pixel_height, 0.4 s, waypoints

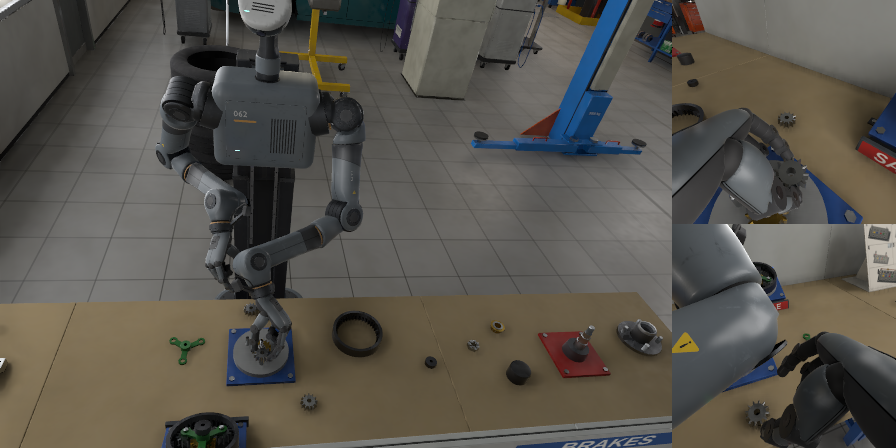R -157 935 897, 55 80 -22, -47 8 -88, 35, tips 17 11 124, 27 82 125, 6 44 75, -13 40 67. L -56 965 691, -24 84 -49, -94 -8 32, 18, tips 16 -22 124, 25 -67 125, 6 -45 63, -14 -43 56. Base. Camera 1034, 8 62 78, 99 -13 0

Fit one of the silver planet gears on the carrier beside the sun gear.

R236278100500500500499t500500500i500500500m500500501r500500499 L263352059500501500485t504483497i499516495m500500500r500501500 B500500500
